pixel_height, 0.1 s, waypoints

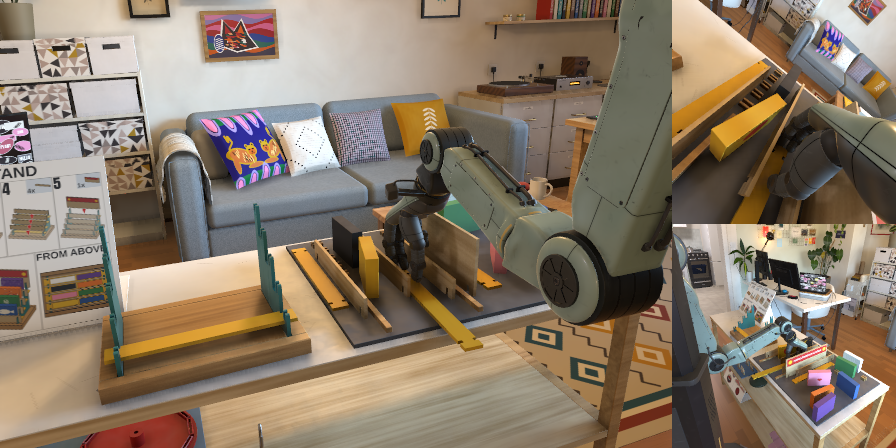R 122 434 914, 4 99 -12, -34 13 93, 50, tips 19 21 149, 31 91 150, 8 91 150, -13 48 80. Base. Camera 469, -1 35 94, 100 4 0

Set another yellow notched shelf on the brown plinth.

R410261049500500499499t500501500i500499500m500500499r500500499 B500500499
